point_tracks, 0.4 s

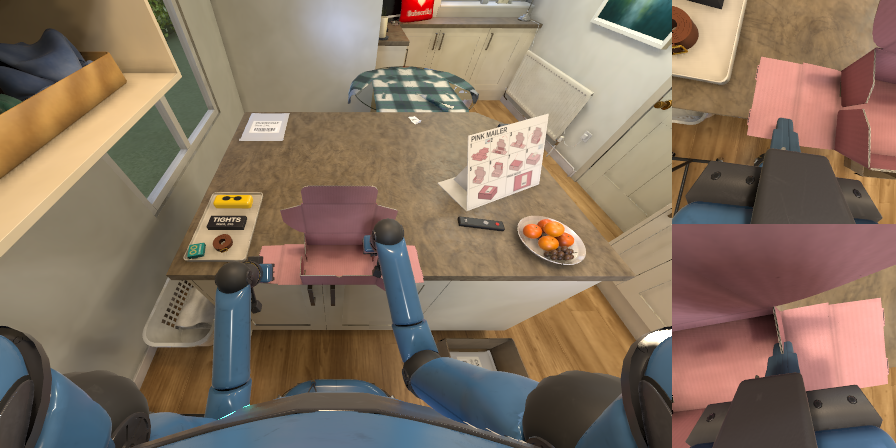R 130 94 820, -1 32 95, 100 -1 1, 2. L -220 147 770, 5 11 99, 100 -2 -5, 0. Base. Head 0 52. Camera 1663, 0 -62 -78
0: (379.5, 242.0, 0.706)
1: (369.9, 250.6, 0.819)
2: (376.4, 250.5, 0.820)
10: (251.2, 272.6, 0.650)
11: (269.2, 269.0, 0.769)
12: (263.0, 269.0, 0.770)
base: (0.000, 0.000, 0.000)
head: (0.001, 0.900)

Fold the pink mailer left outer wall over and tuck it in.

0: (378.7, 243.0, 0.717)
1: (369.6, 252.1, 0.829)
2: (375.4, 252.1, 0.830)
10: (246.4, 301.8, 0.646)
11: (261.6, 289.6, 0.766)
12: (255.0, 289.8, 0.765)
